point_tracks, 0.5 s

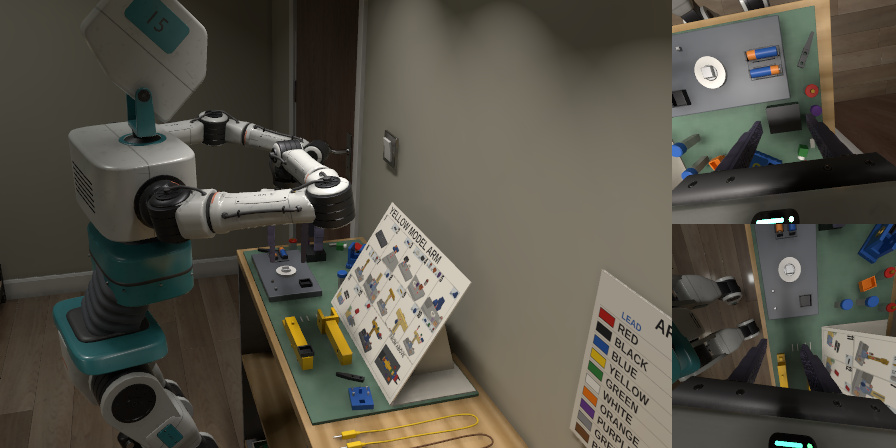R -116 78 1673, -3 91 40, 100 1 4, 62. L -62 44 1984, -3 91 40, -28 -40 88, 82. Base. Camera 1706, 3 -91 -40
0: (287.1, 209.4, 1.625)
1: (269.9, 255.2, 1.672)
2: (304.1, 255.5, 1.675)
10: (314.0, 199.6, 1.935)
11: (309.0, 231.3, 2.028)
12: (317.8, 246.1, 1.939)
base: (0.000, 0.000, 0.000)

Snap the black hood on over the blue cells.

0: (287.0, 209.5, 1.625)
1: (269.9, 255.2, 1.672)
2: (304.1, 255.5, 1.675)
10: (313.9, 205.4, 1.942)
11: (308.9, 236.8, 2.035)
12: (317.7, 251.8, 1.946)
